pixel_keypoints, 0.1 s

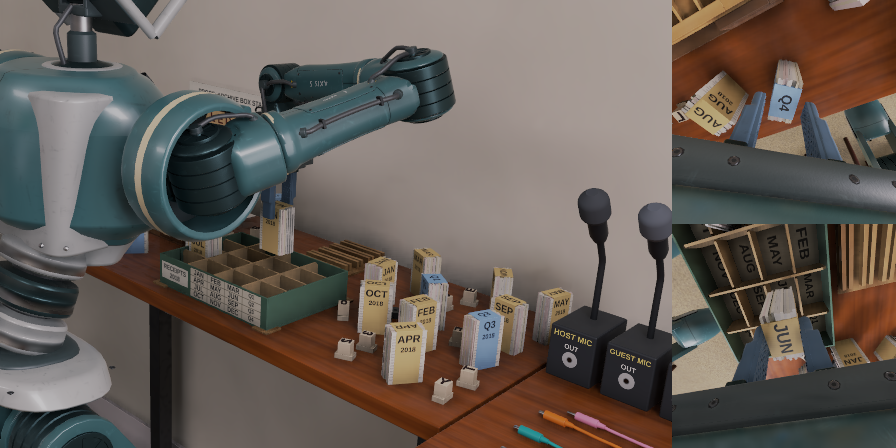R -96 -25 1457, -6 95 31, 67 -19 72, 31. L -379 -40 1644, -6 95 30, 19 31 -93, 39. Base. Camera 1377, 5 -95 -30

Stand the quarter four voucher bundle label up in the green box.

R442409509431517511450509507 L297387503298487503298473503 B500500500
